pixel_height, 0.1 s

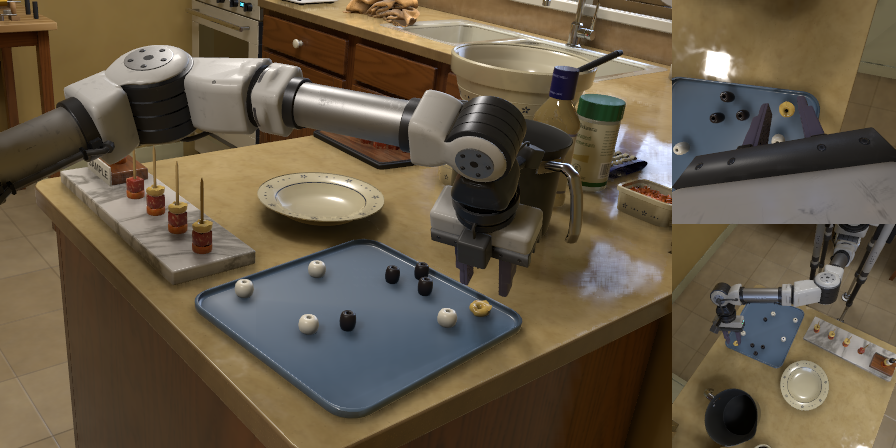R 206 414 792, 21 89 41, 88 1 -48, 37. Camera 466, 3 41 91, 100 -7 0

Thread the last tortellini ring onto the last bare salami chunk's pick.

R484279050500502500500
